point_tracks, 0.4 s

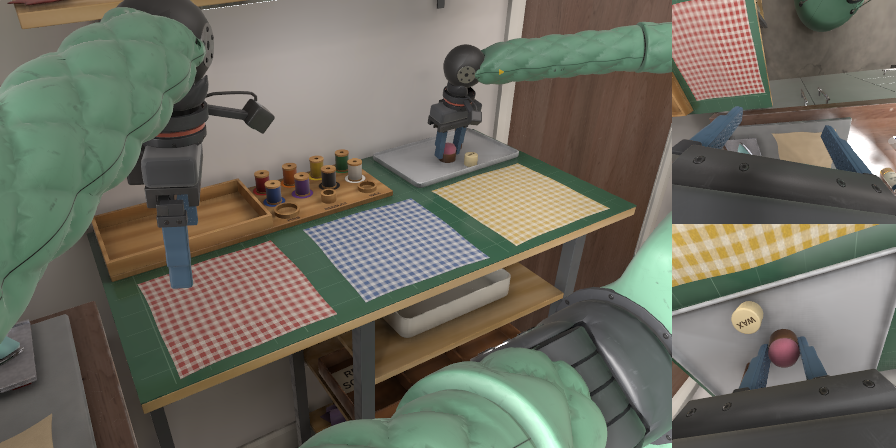R 261 -172 1313, -4 76 64, -88 28 -39, 38. L -161 20 598, -4 86 51, 17 51 -85, 110. Base. Camera 574, -4 -85 -52
0: (456.0, 103.2, 1.236)
1: (456.7, 146.6, 1.324)
2: (436.6, 152.3, 1.302)
10: (171.8, 135.8, 0.537)
11: (179.8, 277.8, 0.543)
12: (187.2, 211.8, 0.653)
base: (0.000, 0.000, 0.000)

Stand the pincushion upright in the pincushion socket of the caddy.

0: (456.2, 86.7, 1.215)
1: (456.1, 132.1, 1.303)
2: (437.1, 137.2, 1.281)
10: (171.5, 135.9, 0.536)
11: (179.6, 277.9, 0.543)
12: (187.1, 211.8, 0.652)
